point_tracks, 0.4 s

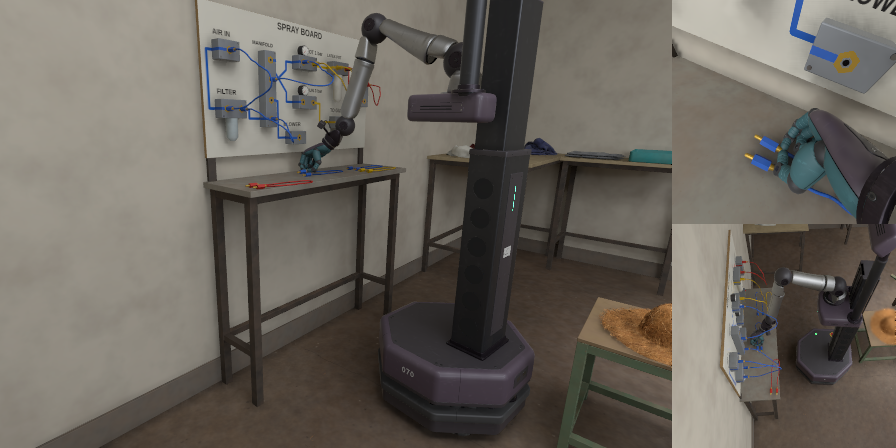R -116 -196 1558, -25 97 -6, -79 -17 58, 0, tips 18 35 106, 19 50 108, 7 44 67, -9 40 59, -21 40 54. Base. Camera 996, 2 -97 -25
0: (313.1, 143.4, 1.565)
1: (307.1, 173.0, 1.552)
2: (303.3, 172.5, 1.563)
3: (0.018, 0.035, 0.106)
4: (0.019, 0.050, 0.108)
5: (0.007, 0.044, 0.067)
6: (-0.009, 0.040, 0.059)
7: (-0.021, 0.040, 0.054)
base: (0.000, 0.000, 0.000)

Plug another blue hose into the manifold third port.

0: (313.1, 137.9, 1.560)
1: (307.1, 167.6, 1.547)
2: (303.2, 167.1, 1.558)
3: (0.018, 0.039, 0.104)
4: (0.020, 0.044, 0.104)
5: (0.007, 0.045, 0.064)
6: (-0.010, 0.042, 0.057)
7: (-0.021, 0.041, 0.052)
